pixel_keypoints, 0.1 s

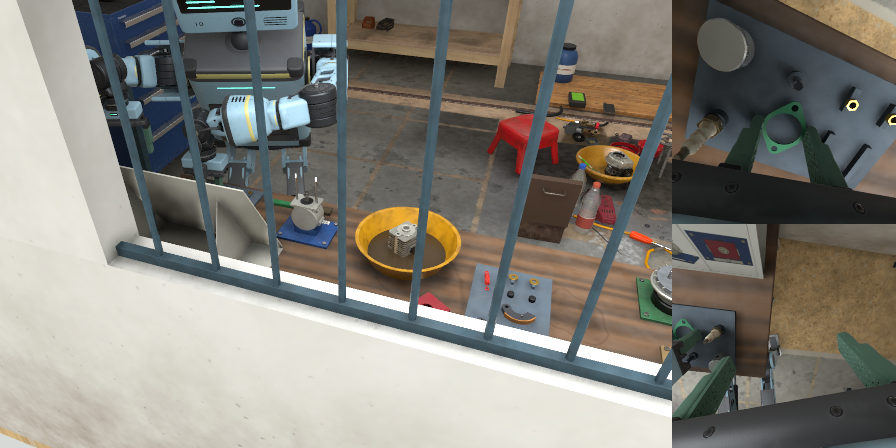R -546 -199 1411, 0 80 61, -100 0 0, 110. L -344 -81 1486, 1 80 60, 98 11 -16, 43. Base. Camera 846, -1 -80 -60

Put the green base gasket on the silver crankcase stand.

R280322500 L373388483390446486370446482
